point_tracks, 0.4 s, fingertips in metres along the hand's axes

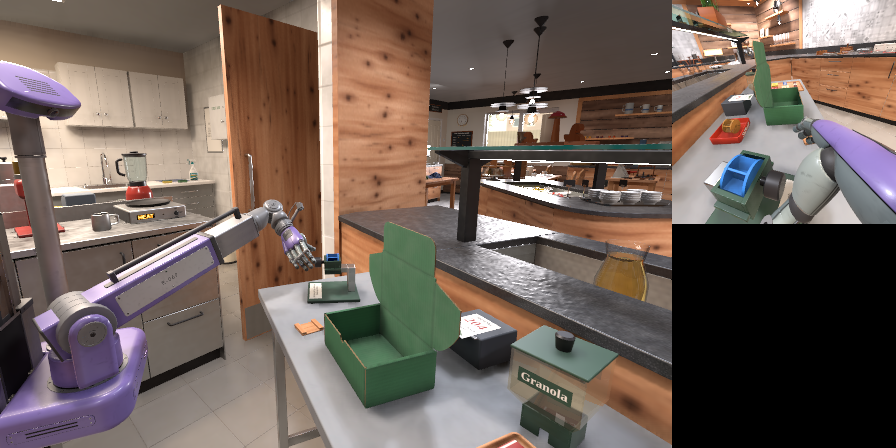R -68 111 1132, 68 70 20, 6 21 -98, 93, tips 15 -32 108, 21 125 104, 4 126 109, -13 125 105, -30 119 83. Base. Camera 482, -1 -98 -21
0: (288.3, 231.4, 1.108)
1: (314.2, 251.8, 1.187)
2: (314.4, 262.5, 1.077)
3 thumb: (0.015, -0.032, 0.108)
4 index: (0.021, 0.125, 0.104)
5 middle: (0.004, 0.126, 0.109)
6 ring: (-0.013, 0.125, 0.105)
7 little: (-0.030, 0.119, 0.083)
base: (0.000, 0.000, 0.000)

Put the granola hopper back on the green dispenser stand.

0: (286.6, 229.8, 1.013)
1: (315.4, 249.0, 1.099)
2: (318.0, 261.7, 0.990)
3 thumb: (0.015, -0.029, 0.110)
4 index: (0.021, 0.122, 0.106)
5 middle: (0.004, 0.123, 0.111)
6 ring: (-0.013, 0.124, 0.107)
